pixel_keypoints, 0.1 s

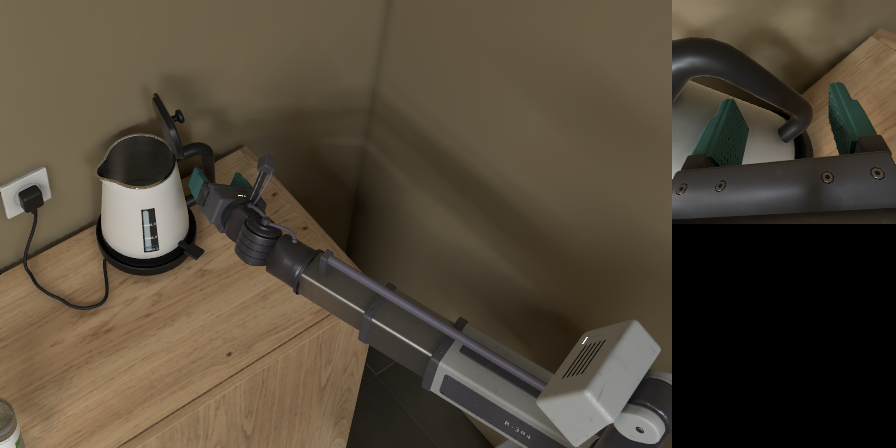R -212 -74 1984, -45 -56 69, 80 8 59, 72. Camera 1695, 9 -59 -80

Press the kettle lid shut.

R410504495361442496406450496
